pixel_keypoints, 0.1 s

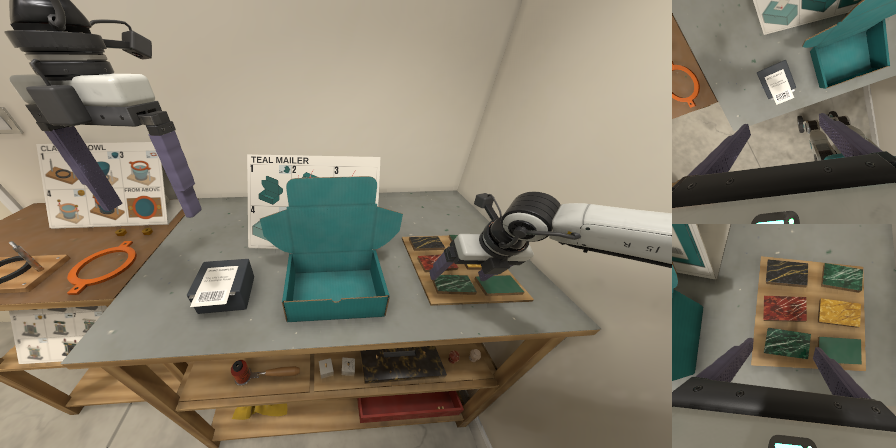R 308 127 577, 2 53 84, 100 1 -3, 112. L -285 -31 352, 0 81 59, 99 8 -11, 128. Base. Head 8 36. Camera 514, 0 -81 -59

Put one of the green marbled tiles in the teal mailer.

R646543506 L268343500 B500500500
